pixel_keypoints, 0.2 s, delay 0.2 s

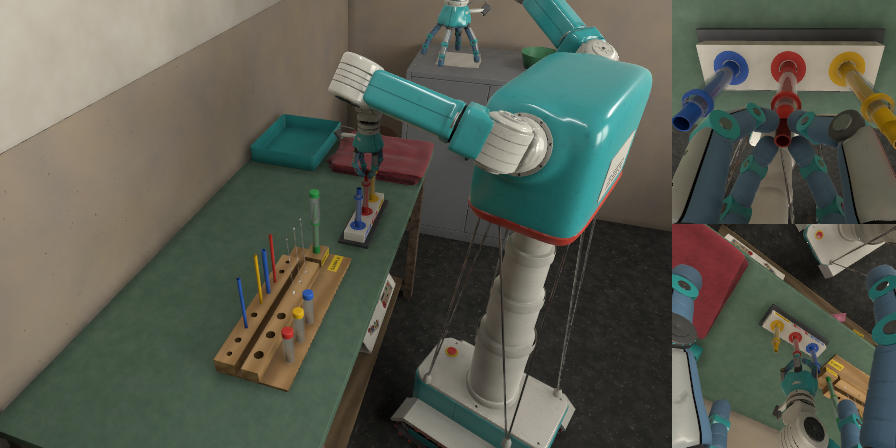R 305 -455 1342, 1 81 59, -47 53 -71, 126, tips 0 -73 123, 72 0 123, 0 72 123, -72 0 123. L 90 -148 1434, 0 83 55, -44 -50 75, 14, tips 0 13 123, 14 0 123, 0 -15 123, -13 0 122. Base. Camera 903, -1 -81 -59

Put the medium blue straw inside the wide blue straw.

R618175500 L531357495526412497534421493t500503500i502500500m500499499r498500500 B500500500
